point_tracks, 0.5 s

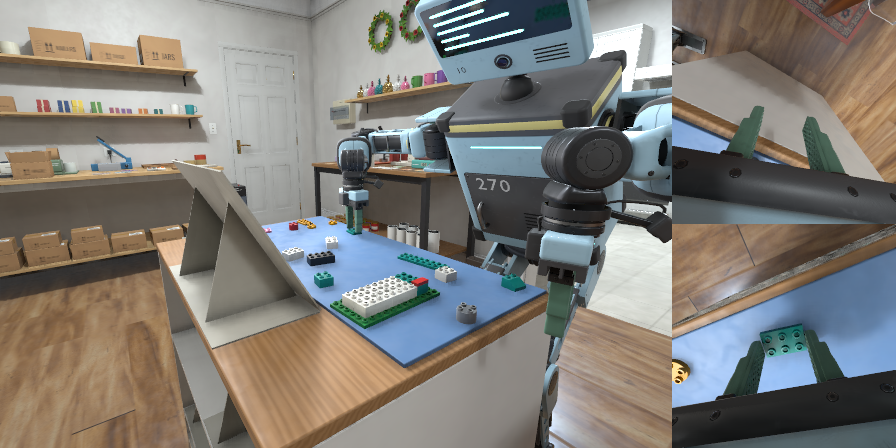R 58 8 1088, 4 97 24, 43 21 -88, 47. L 293 124 447, 2 97 24, -63 20 -75, 45. Base. Camera 304, -2 -97 -24
0: (352.2, 188.5, 1.058)
1: (348.3, 223.4, 1.117)
2: (358.2, 227.8, 1.058)
10: (570.4, 228.8, 0.418)
11: (553.2, 327.0, 0.423)
12: (560.0, 306.8, 0.472)
base: (0.000, 0.000, 0.000)

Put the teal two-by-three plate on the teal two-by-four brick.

0: (352.3, 189.2, 1.059)
1: (349.1, 224.5, 1.112)
2: (357.2, 228.1, 1.064)
10: (570.4, 228.9, 0.418)
11: (553.1, 327.2, 0.423)
12: (559.9, 307.0, 0.472)
